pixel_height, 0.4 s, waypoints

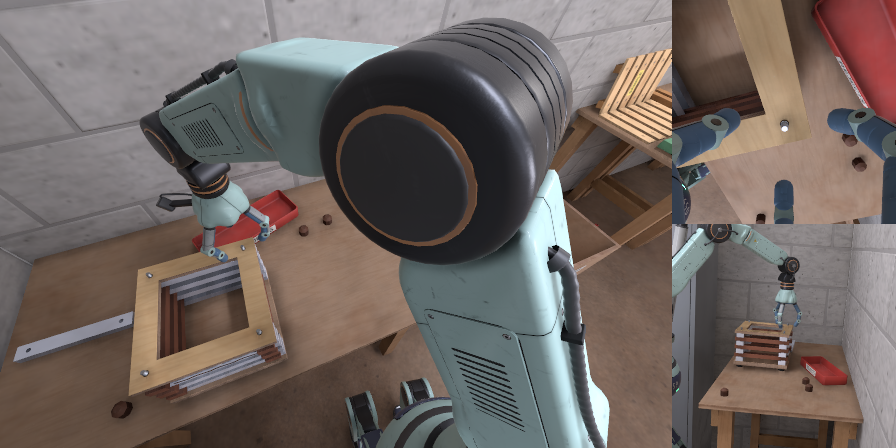R -204 468 321, 0 100 1, 41 0 91, 80, tips 0 -48 147, 42 24 146, -41 24 146. Base. Head -13 53. Camera 681, 0 80 61, 100 0 0

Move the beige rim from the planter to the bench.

R237238208500501500499t500503500i498499500m502498500 B500500500
